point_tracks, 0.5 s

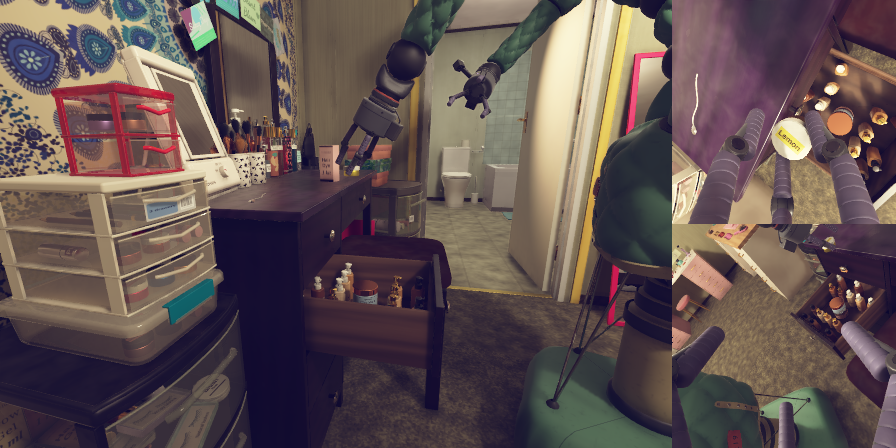R 379 -349 912, -51 59 -63, -80 -5 60, 102. L 31 -135 745, -45 79 41, 75 9 65, 41. Camera 423, -2 -97 -24
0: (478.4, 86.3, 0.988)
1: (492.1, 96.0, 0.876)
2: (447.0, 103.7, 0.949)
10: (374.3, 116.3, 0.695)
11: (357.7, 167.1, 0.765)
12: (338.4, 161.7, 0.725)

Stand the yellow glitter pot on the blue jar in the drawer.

0: (478.2, 86.4, 0.988)
1: (491.9, 96.1, 0.876)
2: (446.8, 103.8, 0.949)
10: (392.2, 169.4, 0.676)
11: (372.8, 216.5, 0.743)
12: (356.5, 214.1, 0.710)
